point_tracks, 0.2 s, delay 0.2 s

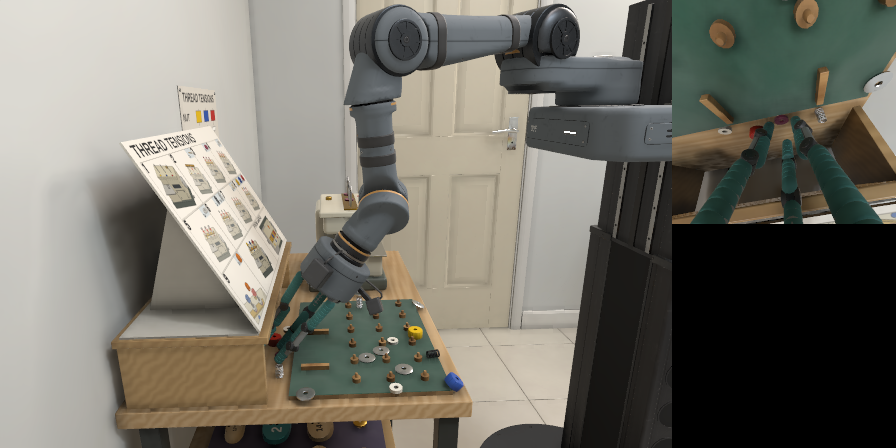R -100 205 736, -59 79 19, 43 50 -75, 32. Base. Camera 413, -2 -96 -26
0: (317.2, 290.3, 0.713)
1: (271.3, 333.2, 0.756)
2: (281.5, 355.1, 0.717)
base: (0.000, 0.000, 0.000)

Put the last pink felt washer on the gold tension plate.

0: (316.9, 292.8, 0.714)
1: (272.3, 337.8, 0.753)
2: (280.5, 355.5, 0.721)
